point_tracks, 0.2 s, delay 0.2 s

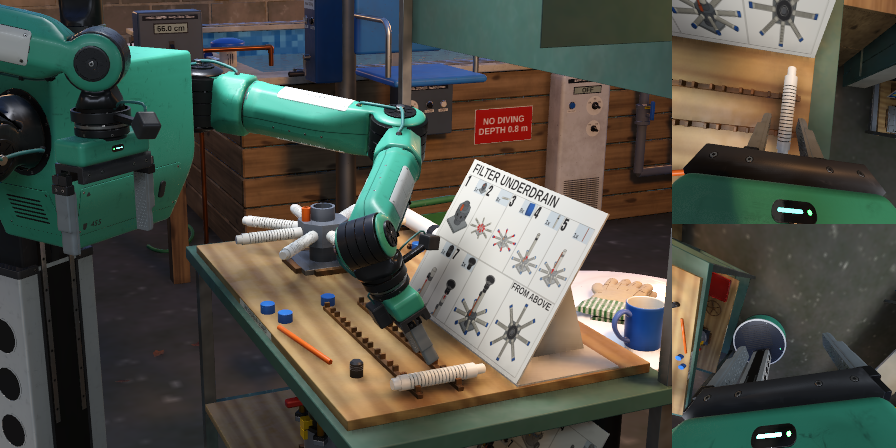R -275 9 1203, 1 96 28, -55 24 -80, 110. L 135 192 1525, 44 81 40, 33 27 -91, 37. Base. Camera 698, -1 -96 -28
0: (101.5, 133.5, 1.169)
1: (146.3, 218.2, 1.255)
2: (67.4, 244.4, 1.151)
10: (390.0, 287.2, 1.477)
11: (430.1, 355.3, 1.499)
12: (414.9, 340.9, 1.551)
base: (0.000, 0.000, 0.000)

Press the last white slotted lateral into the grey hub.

0: (101.9, 132.5, 1.170)
1: (146.6, 217.2, 1.256)
2: (67.9, 243.4, 1.152)
10: (391.6, 290.9, 1.471)
11: (432.6, 358.0, 1.495)
12: (416.1, 343.7, 1.547)
